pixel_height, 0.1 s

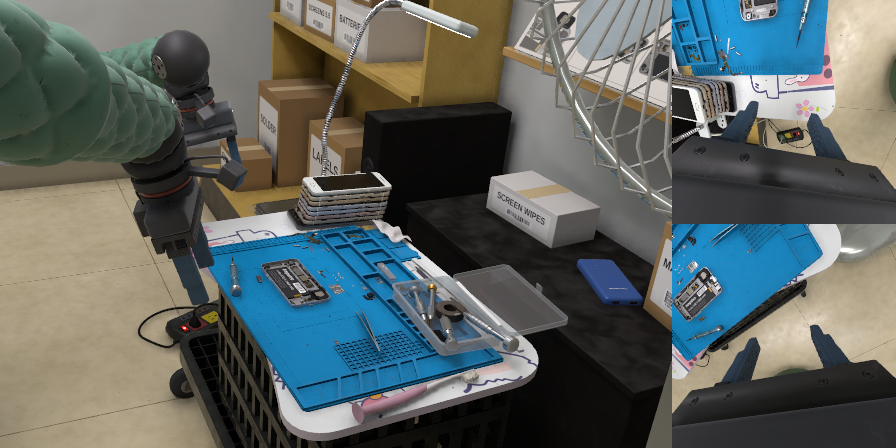R -137 482 843, 28 95 9, 6 8 -100, 70. L -171 509 1218, 25 97 3, -95 25 -16, 68. Base. Camera 618, 3 43 90, 100 -6 0

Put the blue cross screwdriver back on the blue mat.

R200275136 L211163126501500497500 B500500500
